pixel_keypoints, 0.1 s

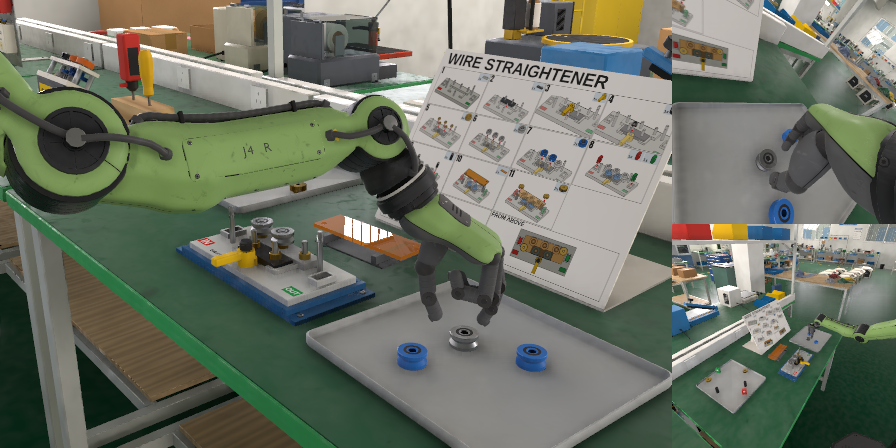R 135 95 804, -1 94 35, 98 7 -16, 22, tips 15 21 124, 15 72 125, 7 44 74, -10 40 66. Base. Camera 423, 1 -94 -35

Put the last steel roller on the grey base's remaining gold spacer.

R632482513603633511646638513t500496500i500504500m500499499r500500500
